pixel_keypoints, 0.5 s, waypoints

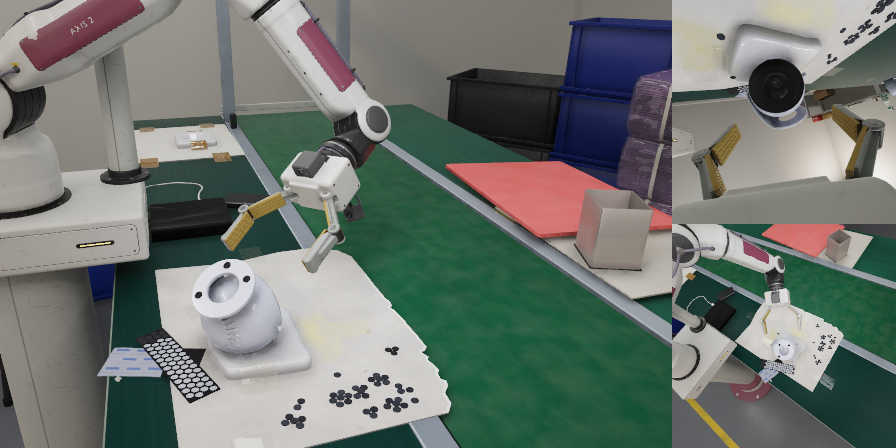R -99 44 806, -51 72 -47, 79 16 -60, 144. Camera 481, 1 -92 -39

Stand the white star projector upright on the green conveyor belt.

R490494510400545525472599502
